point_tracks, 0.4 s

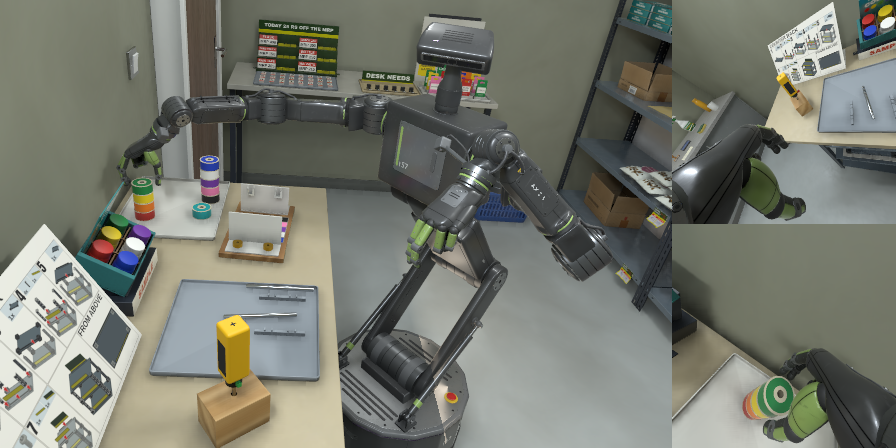R -535 -120 1476, -8 88 47, -99 -3 -10, 67, tips 15 5 125, 24 87 126, 6 86 126, -10 42 57, -22 41 52. L 177 53 998, -10 86 50, 75 -26 61, 74, tips 15 -2 124, 24 -91 125, 7 -91 125, -10 -40 66, -21 -39 59. Base. Camera 1652, 9 -86 -50
0: (136.7, 138.2, 1.419)
1: (157.3, 180.2, 1.480)
2: (124.7, 178.9, 1.471)
3: (0.015, 0.005, 0.125)
4: (0.024, 0.087, 0.126)
5: (0.006, 0.086, 0.126)
6: (-0.010, 0.042, 0.057)
7: (-0.022, 0.041, 0.052)
10: (442.9, 194.3, 0.938)
11: (445.4, 244.2, 1.026)
12: (413.2, 258.9, 0.970)
13: (0.015, -0.002, 0.124)
14: (0.024, -0.091, 0.125)
15: (0.007, -0.091, 0.125)
16: (-0.010, -0.040, 0.066)
17: (-0.021, -0.039, 0.059)
base: (0.000, 0.000, 0.000)

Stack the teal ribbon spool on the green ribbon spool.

0: (164.2, 126.5, 1.419)
1: (185.0, 168.6, 1.483)
2: (150.1, 167.9, 1.470)
3: (0.015, 0.003, 0.124)
4: (0.024, 0.092, 0.125)
5: (0.006, 0.092, 0.125)
6: (-0.010, 0.041, 0.063)
7: (-0.021, 0.039, 0.057)
10: (443.4, 194.1, 0.939)
11: (445.9, 244.0, 1.027)
12: (413.7, 258.7, 0.970)
13: (0.015, -0.003, 0.124)
15: (0.006, -0.092, 0.125)
17: (-0.021, -0.039, 0.060)
